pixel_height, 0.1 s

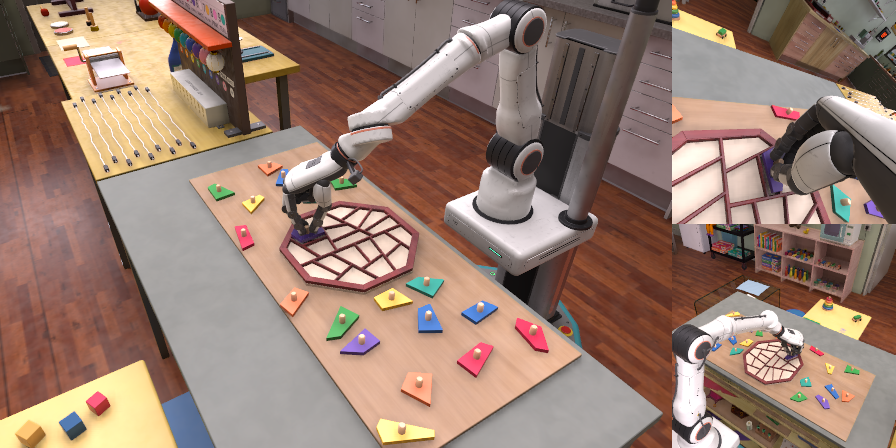R -79 740 978, -3 100 0, -99 -3 15, 2, tips 21 53 177, 34 76 179, 9 76 178, -14 59 86, -30 57 78. Base. Camera 797, -1 60 80, 100 1 0

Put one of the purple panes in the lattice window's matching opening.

R307227051500500500498t501505499i499498499m500499499r500500500l501500500 B500500500
